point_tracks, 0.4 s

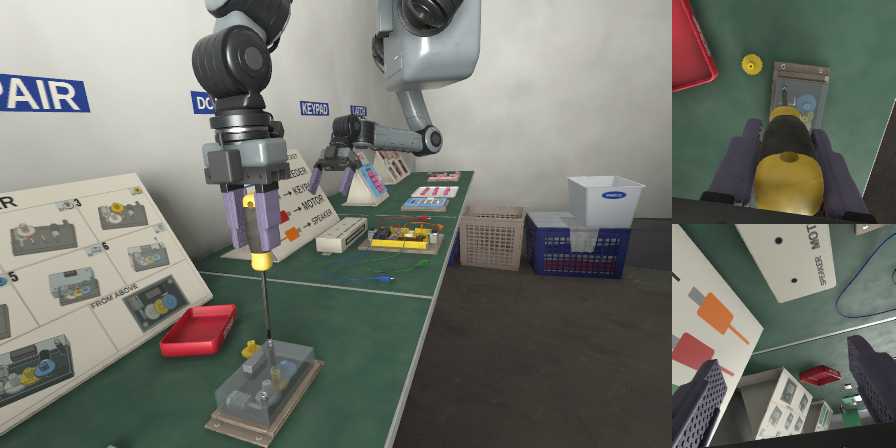R -23 -97 1001, -27 92 -30, 84 7 -53, 94. L -103 18 462, 7 97 25, 89 5 -45, 36. Base. Camera 320, -7 -96 -25
0: (338.1, 151.9, 1.037)
1: (310.4, 188.1, 1.032)
2: (344.2, 188.9, 0.971)
10: (242.4, 141.9, 0.431)
11: (272.6, 238.4, 0.449)
12: (238.6, 235.4, 0.474)
base: (0.000, 0.000, 0.000)

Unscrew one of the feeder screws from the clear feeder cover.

0: (338.1, 151.9, 1.037)
1: (310.4, 188.1, 1.032)
2: (344.2, 189.0, 0.971)
10: (243.0, 150.0, 0.433)
11: (263.9, 243.1, 0.464)
12: (248.5, 244.5, 0.463)
